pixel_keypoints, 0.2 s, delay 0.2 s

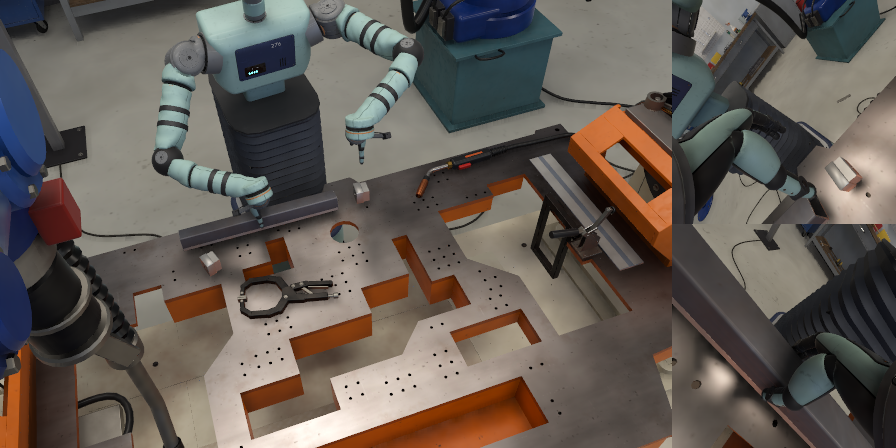R -239 -11 1908, 16 76 63, -32 -56 76, 43, tips 14 17 105, 17 73 105, 4 73 106. L 66 -220 1839, 6 66 75, 22 72 -66, 75, tips 13 4 104, 18 -83 106, 3 -83 105. Base. Camera 1435, -6 -66 -75

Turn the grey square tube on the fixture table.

R416458487426503503422486493t503538484i500467492m500480495 L519344500525403502517376499t500500500m500501500 B500500500
